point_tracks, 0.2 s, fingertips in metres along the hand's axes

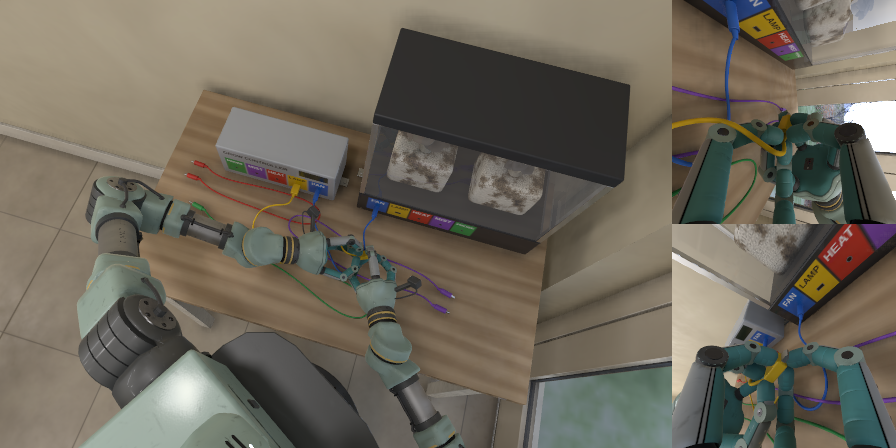R 74 65 1069, -13 -80 59, 4 59 81, 10, tips 0 -16 132, 10 5 131, -9 8 131. L 54 72 1059, 94 10 33, 31 -63 -71, 4, tips 0 12 133, 8 -5 131, -8 -4 131. Base. Camera 1101, 4 -37 -93
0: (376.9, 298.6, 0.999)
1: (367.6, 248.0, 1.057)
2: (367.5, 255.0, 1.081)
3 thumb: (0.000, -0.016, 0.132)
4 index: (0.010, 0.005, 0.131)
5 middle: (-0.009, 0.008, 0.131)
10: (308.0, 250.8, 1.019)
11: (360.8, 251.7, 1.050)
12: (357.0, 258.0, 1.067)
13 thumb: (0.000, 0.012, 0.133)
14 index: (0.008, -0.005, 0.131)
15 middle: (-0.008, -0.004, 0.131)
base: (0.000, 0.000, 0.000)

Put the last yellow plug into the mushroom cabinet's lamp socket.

0: (379.0, 298.7, 0.999)
1: (369.6, 249.2, 1.061)
2: (369.4, 253.9, 1.077)
3 thumb: (0.000, -0.005, 0.124)
4 index: (0.008, -0.001, 0.129)
5 middle: (-0.008, -0.002, 0.127)
10: (310.3, 251.4, 1.020)
11: (362.4, 253.2, 1.053)
12: (359.3, 258.3, 1.068)
13 thumb: (0.000, -0.003, 0.122)
14 index: (-0.008, 0.005, 0.117)
15 middle: (0.009, 0.005, 0.117)
